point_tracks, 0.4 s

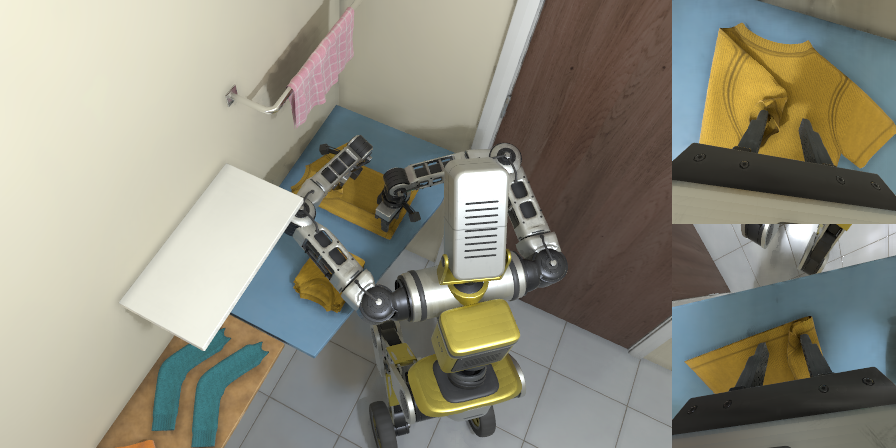R 161 -7 1777, 0 50 86, -60 69 -41, 45. L 3 -140 1853, -30 33 89, 48 -76 44, 45. Base. Camera 1554, 0 -50 -86
0: (392.7, 198.7, 1.673)
1: (395.4, 213.0, 1.790)
2: (383.0, 228.2, 1.764)
10: (348.3, 161.3, 1.746)
11: (340.8, 170.3, 1.867)
12: (330.9, 185.5, 1.838)
base: (0.000, 0.000, 0.000)

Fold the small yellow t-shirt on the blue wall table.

0: (394.9, 195.2, 1.681)
1: (397.5, 209.6, 1.798)
2: (385.2, 224.7, 1.772)
10: (351.8, 156.1, 1.755)
11: (344.2, 165.3, 1.877)
12: (334.3, 180.3, 1.849)
